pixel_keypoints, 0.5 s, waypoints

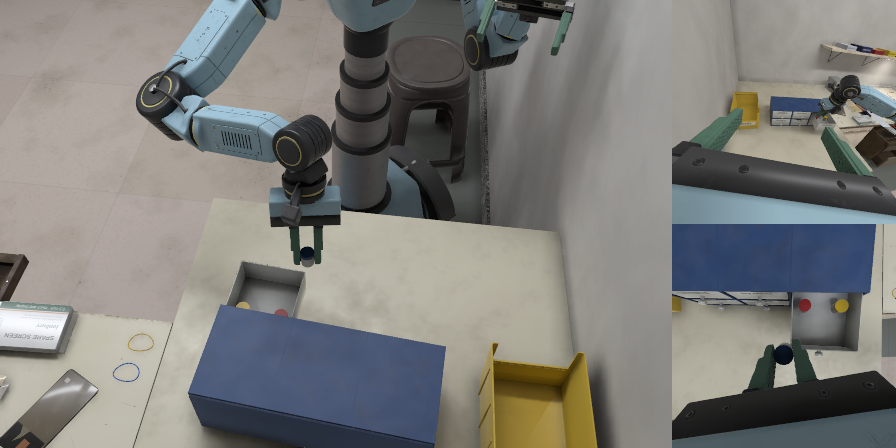R -48 53 1067, 1 84 54, -100 3 -3, 23. L 297 -301 1036, -37 86 -35, -92 -27 30, 110. Camera 1054, 0 -62 -79

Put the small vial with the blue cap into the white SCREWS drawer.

R432479504443572501421568505 L699146500
